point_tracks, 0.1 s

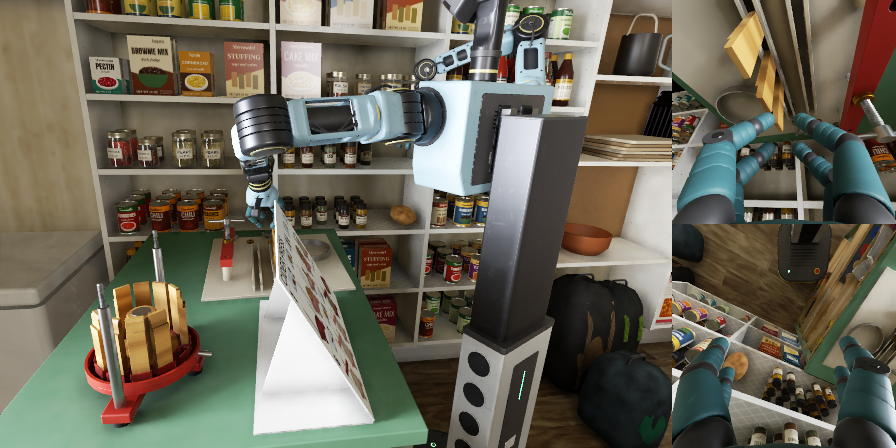R 265 -259 1292, -3 95 31, -81 16 -57, 112, tips 19 -66 131, 19 66 131, -19 66 131, -19 -66 131. L -195 -13 1143, 1 66 75, -100 -4 6, 19, tips 19 17 131, 19 -17 131, -19 -17 131, -19 17 131. Base. Camera 507, 3 -95 -31
0: (420.6, 104.0, 1.254)
1: (430.8, 141.8, 1.329)
2: (402.6, 143.8, 1.254)
3: (0.019, -0.066, 0.131)
4: (0.019, 0.066, 0.131)
5: (-0.019, 0.066, 0.131)
6: (-0.019, -0.066, 0.131)
10: (260.3, 188.1, 1.053)
11: (260.1, 218.2, 1.144)
12: (273.5, 218.8, 1.142)
13: (0.019, 0.017, 0.131)
14: (0.019, -0.017, 0.131)
15: (-0.019, -0.017, 0.131)
16: (-0.019, 0.017, 0.131)
base: (0.000, 0.000, 0.000)

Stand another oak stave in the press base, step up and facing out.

0: (420.6, 104.1, 1.255)
1: (430.8, 141.9, 1.330)
2: (402.6, 143.8, 1.254)
10: (272.4, 186.2, 1.094)
11: (265.6, 214.4, 1.183)
12: (278.7, 214.0, 1.190)
15: (-0.019, -0.017, 0.130)
